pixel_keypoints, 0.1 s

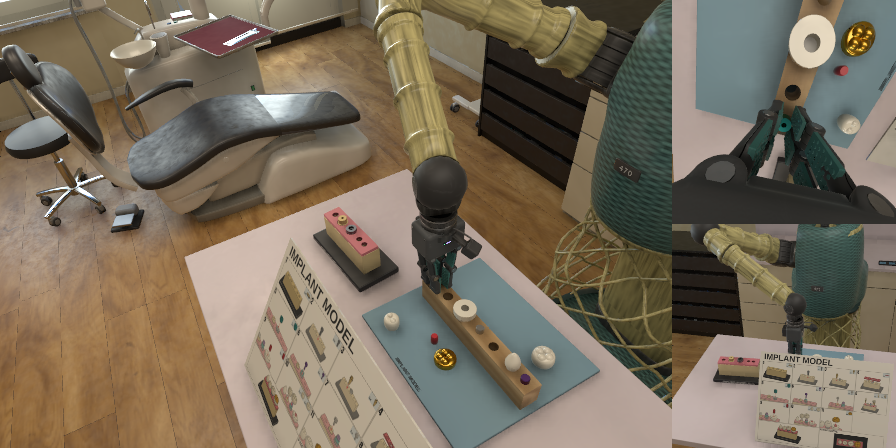R 195 103 928, 12 73 67, -89 38 -26, 14. Base. Camera 794, -12 -74 -66

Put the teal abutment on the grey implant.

R600507496605570495592579497 B500500500
